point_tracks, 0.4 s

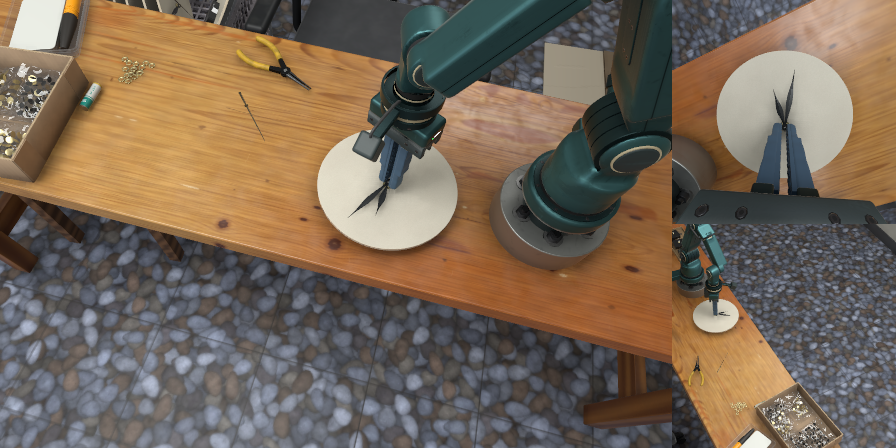R 76 -66 632, -4 45 89, -74 -61 28, 6. Camera 1293, 4 -46 -89
0: (405.0, 118.0, 0.525)
1: (397.4, 180.8, 0.628)
2: (382.7, 169.7, 0.636)

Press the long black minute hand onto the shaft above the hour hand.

0: (404.2, 118.8, 0.527)
1: (398.4, 182.6, 0.630)
2: (380.3, 168.9, 0.639)
